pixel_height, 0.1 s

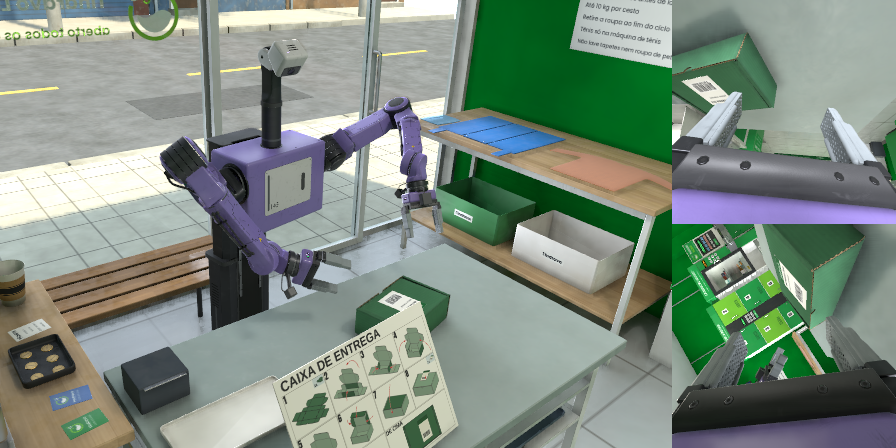R 53 841 1399, 95 29 11, -31 91 27, 94. L 311 806 1624, 20 87 -46, 91 0 41, 94. Base. Camera 1001, 2 44 90, 100 -5 0

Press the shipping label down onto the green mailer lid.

done
